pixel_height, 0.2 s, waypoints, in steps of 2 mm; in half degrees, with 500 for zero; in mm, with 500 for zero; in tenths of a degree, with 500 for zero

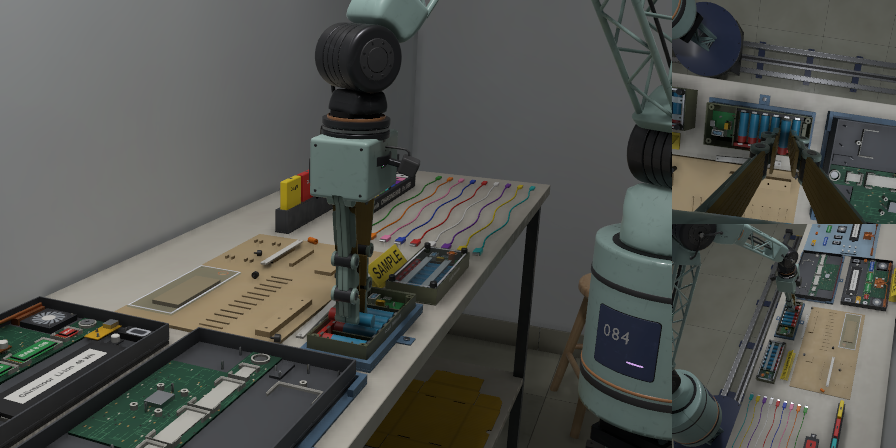R 30 412 1027, 0 100 1, -39 1 -92, 17. Base. Camera 1299, 1 28 96, 100 -2 0

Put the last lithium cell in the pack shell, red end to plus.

R350305442500500500493 B500500500
